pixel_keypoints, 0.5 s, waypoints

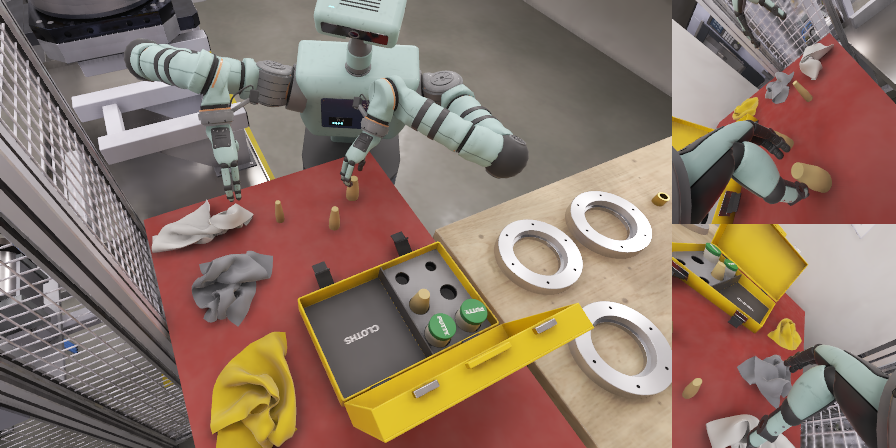R -210 -96 819, -2 59 81, 17 80 -57, 81, tips 13 -10 103, 18 89 104, 3 90 105. L 44 -123 966, -3 59 81, 57 -65 50, 44, tips 13 -11 105, 18 -67 106, 4 -68 106. Base. Camera 792, 3 -59 -81

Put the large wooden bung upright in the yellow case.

R387364500 L519382526t500500500i500500500
